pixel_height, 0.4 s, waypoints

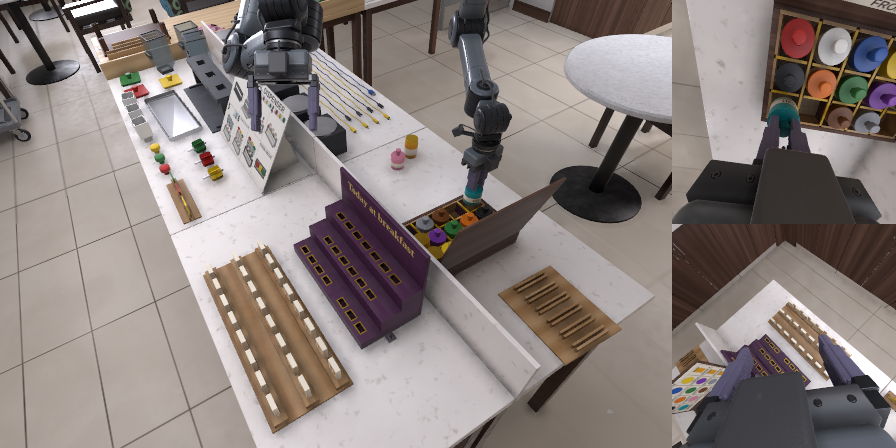R -120 415 633, -5 76 -64, -100 0 8, 94. L 343 791 864, 0 100 0, -88 0 -48, 16. Base. Camera 922, -5 73 68, 100 6 0

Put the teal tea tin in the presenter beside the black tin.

R283123508 L474187115500500500484
